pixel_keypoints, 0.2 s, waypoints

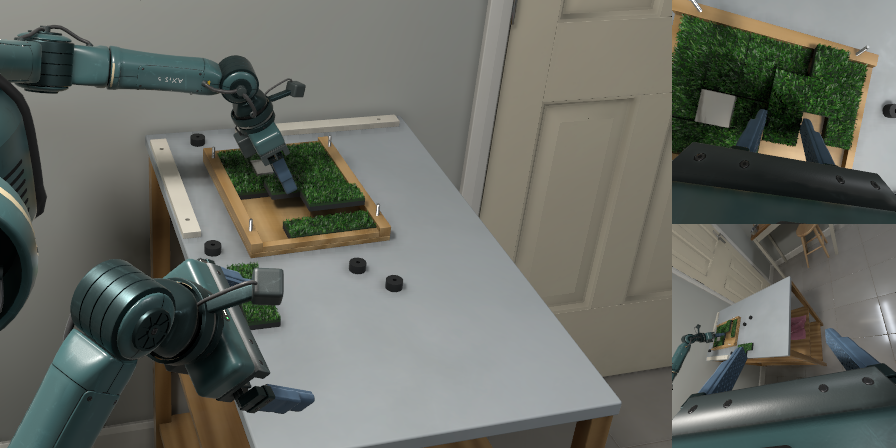R -59 109 1018, 49 22 85, 43 79 -45, 110. L -88 -80 1897, 33 72 61, 33 52 -79, 47. Base. Camera 1001, 7 -85 -53

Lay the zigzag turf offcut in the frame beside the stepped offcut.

R357651501 L421349501452443503443419499 B500500500
